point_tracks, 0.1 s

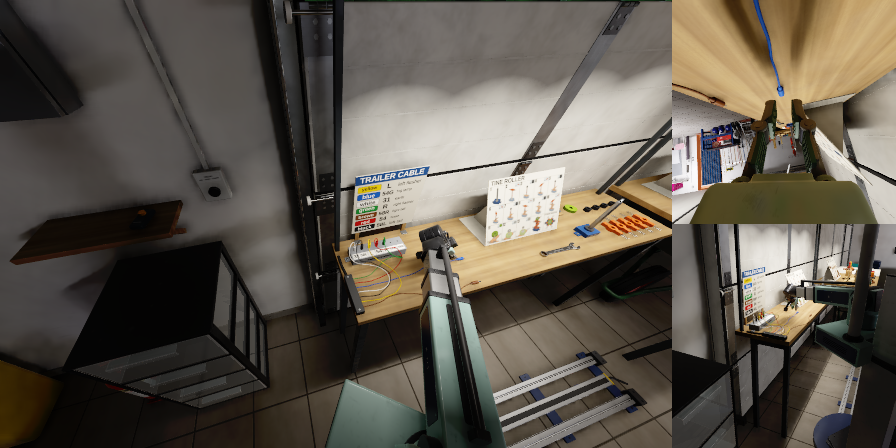R 478 123 929, 64 34 69, -18 -80 57, 19. Base. Camera 807, 0 -71 -71
0: (441.2, 244.6, 0.846)
1: (452.5, 256.8, 0.918)
2: (448.0, 248.6, 0.940)
base: (0.000, 0.000, 0.000)

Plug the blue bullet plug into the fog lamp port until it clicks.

0: (440.6, 243.9, 0.862)
1: (454.2, 257.2, 0.924)
2: (449.0, 249.7, 0.950)
